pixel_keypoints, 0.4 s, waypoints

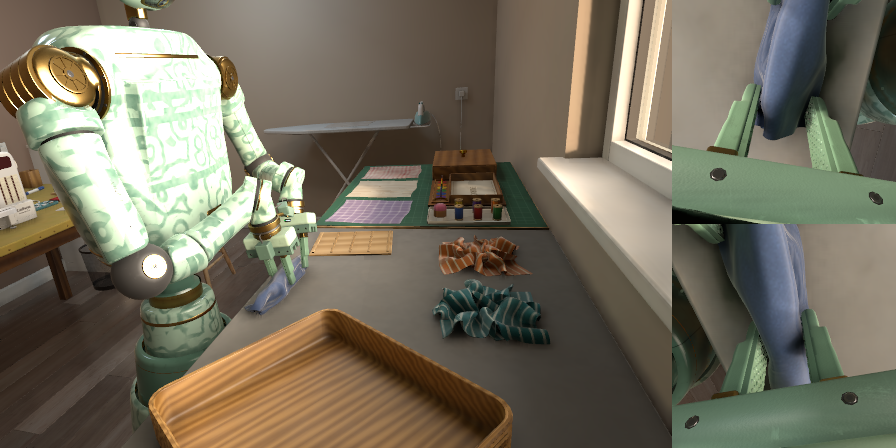R -120 126 1000, 25 89 39, 93 -10 -35, 28. L -99 97 1073, 10 99 -4, -93 10 35, 37. Base. Camera 454, -8 -94 -33

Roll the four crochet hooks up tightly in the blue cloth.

R431513500439582499456580501 L455485500450558499469556501 B500500500
